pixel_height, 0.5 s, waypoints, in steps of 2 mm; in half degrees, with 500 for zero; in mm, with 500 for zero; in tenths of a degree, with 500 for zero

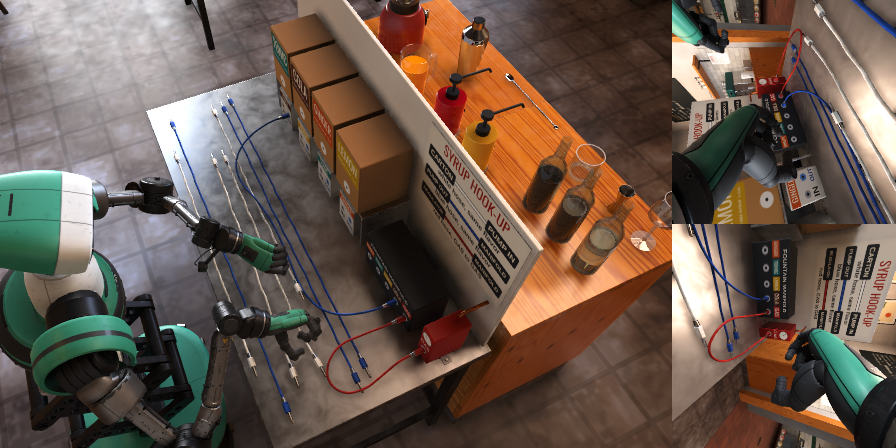R -61 1178 451, 55 68 -49, 66 0 75, 16, tips 17 25 106, 17 69 108, 6 43 74, -10 40 66, -21 39 59. L -149 1248 732, 58 65 50, -66 0 75, 15, tips 17 -25 106, 17 -68 107, 7 -43 74, -10 -41 66, -21 -39 60. Base. Camera 2192, 0 83 56, 100 0 0

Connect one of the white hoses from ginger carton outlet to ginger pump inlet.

R310347507500499500501t500500500i500500500m500500500r500500499l501500500 L281256472500500500501t500500501i500499501m500500500r500500500l500500499 B455601500
